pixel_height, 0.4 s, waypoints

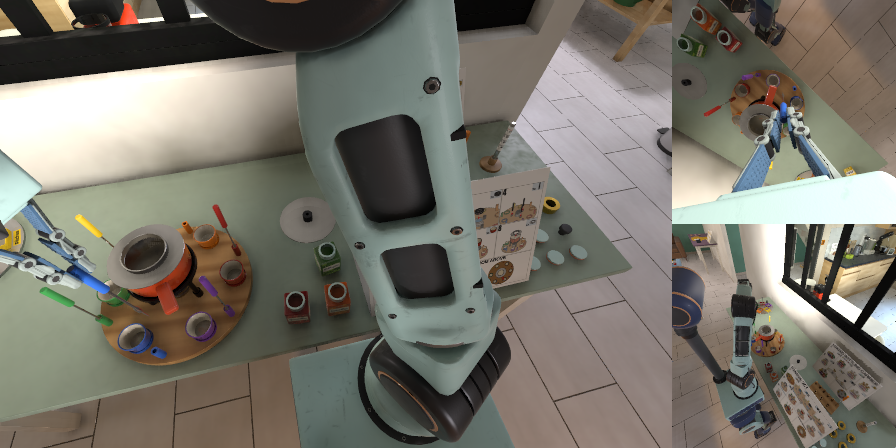R -350 373 184, 0 100 0, -35 0 -94, 11. Base. Camera 750, 0 83 56, 100 0 0

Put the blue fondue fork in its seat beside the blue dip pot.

R090316271500478501489 B500500500
